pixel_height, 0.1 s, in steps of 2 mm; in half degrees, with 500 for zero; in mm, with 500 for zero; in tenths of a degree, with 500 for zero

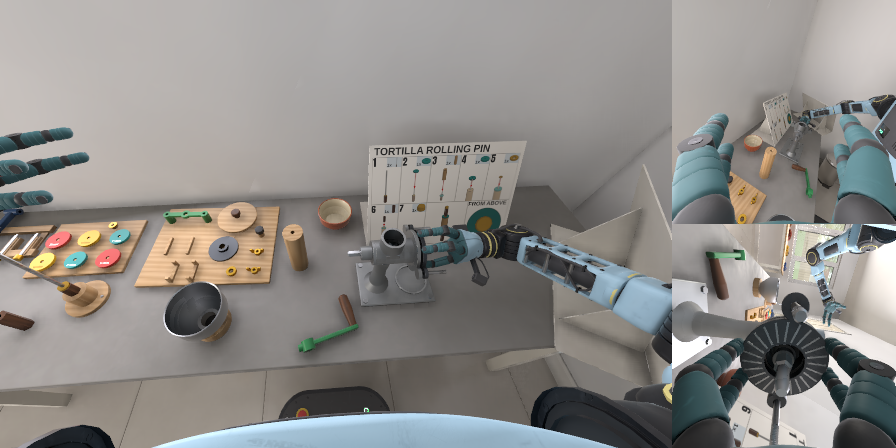R 190 492 301, -100 2 -8, -1 -99 -17, 79, tips 19 -47 131, 19 48 131, -19 48 131, -19 -47 131. L -370 210 261, 91 7 40, 40 -26 -88, 112, tips 19 66 131, 19 -66 131, -19 -66 131, -19 66 131. Base. Camera 1441, 0 79 61, 100 0 0

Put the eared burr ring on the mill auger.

R417249475501501500485t500519499i503472498m503472498r503527498 L049161616 B500500500
